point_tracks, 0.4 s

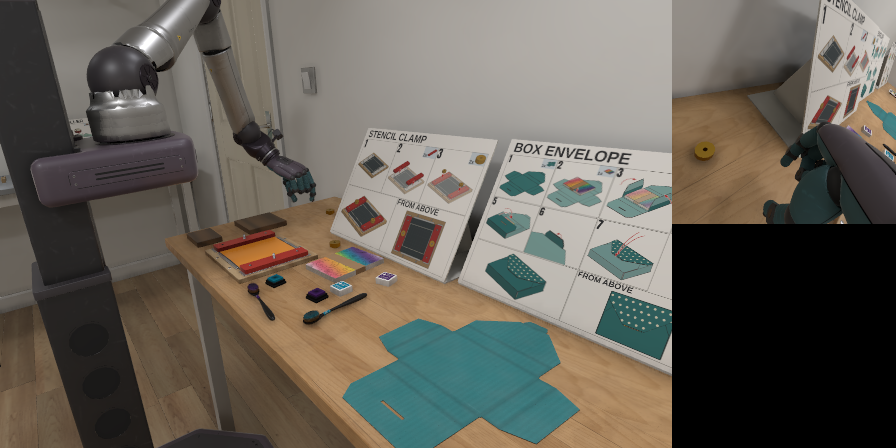R -95 -76 1309, 23 89 40, 87 0 -49, 26, tips 15 18 124, 15 75 125, 6 44 75, -10 40 66, -21 39 59. Base. Camera 419, -8 -94 -32
0: (290.5, 156.8, 1.261)
1: (295.1, 196.6, 1.320)
2: (308.6, 196.1, 1.298)
3: (0.015, 0.018, 0.124)
4: (0.015, 0.075, 0.125)
5: (0.006, 0.044, 0.075)
6: (-0.010, 0.040, 0.066)
7: (-0.021, 0.039, 0.059)
base: (0.000, 0.000, 0.000)

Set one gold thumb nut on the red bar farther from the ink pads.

0: (321.3, 153.2, 1.336)
1: (318.1, 192.9, 1.381)
2: (332.9, 192.5, 1.370)
